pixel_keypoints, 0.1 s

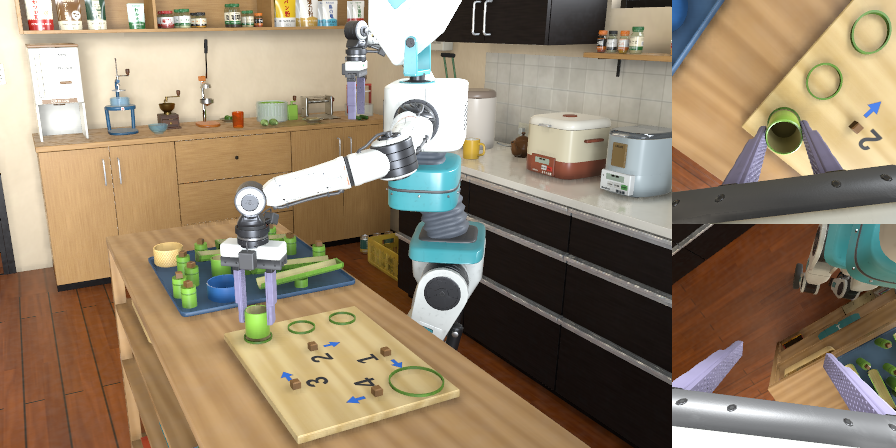R 67 -364 2162, 1 96 29, -24 29 -93, 128. L -167 196 1394, 1 96 29, 97 6 -23, 51. Base. Camera 656, -1 -96 -29

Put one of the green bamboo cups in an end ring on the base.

R519277500 L418564502436645503407641501
